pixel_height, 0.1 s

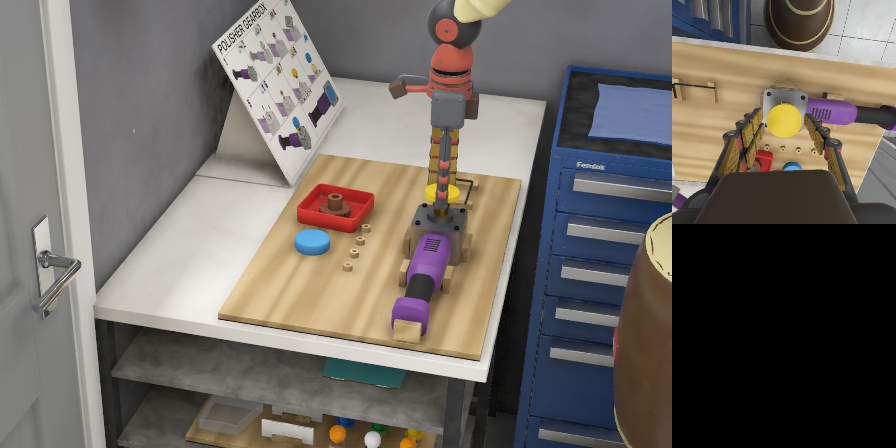R 193 811 1631, 0 100 0, -9 0 -100, 66. Base. Camera 943, 1 48 88, 100 -2 0

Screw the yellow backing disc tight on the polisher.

R441186133500496500500 B500500500
